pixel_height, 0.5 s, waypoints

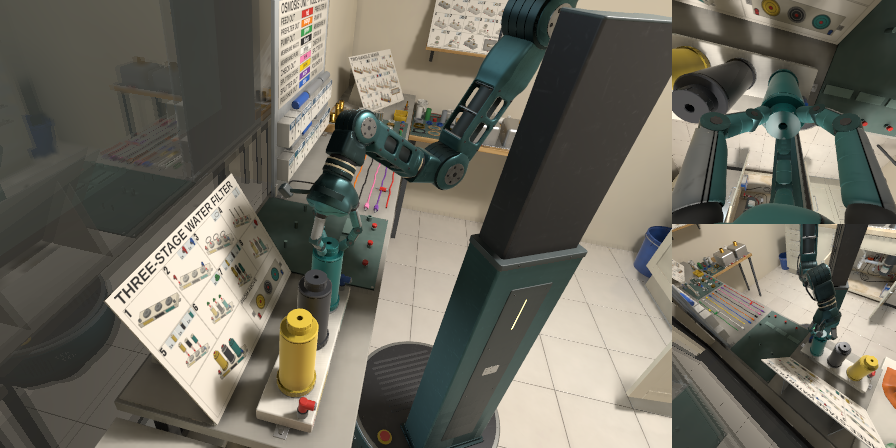R 30 498 654, 1 100 0, 50 -1 87, 34, tips 0 -26 151, 21 12 151, -22 13 151. Base. Camera 697, 5 56 82, 100 -9 0

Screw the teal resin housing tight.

R328242200500487501508t500495500i504503501m496502500 B500500500
